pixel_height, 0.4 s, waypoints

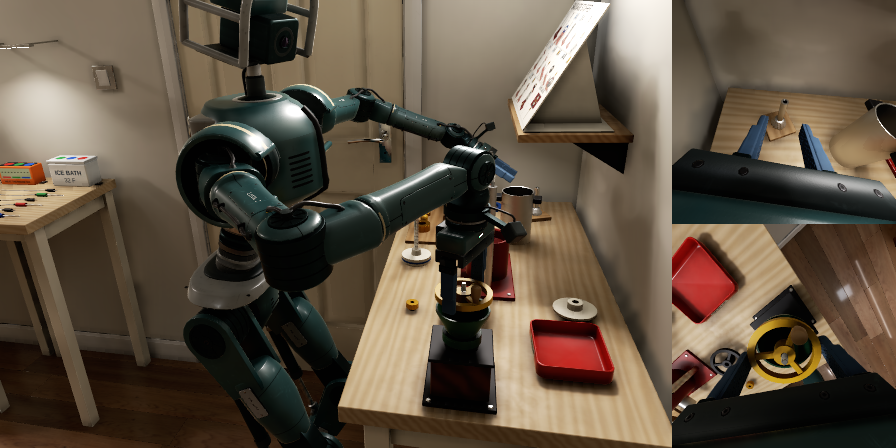R 181 447 759, 0 100 1, -62 1 -78, 92. L 489 507 1520, 77 53 -36, -43 0 -90, 44. Base. Camera 633, -2 38 92, 100 6 0

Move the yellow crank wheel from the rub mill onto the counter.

R463290186500500500488 L510174126 B500500500
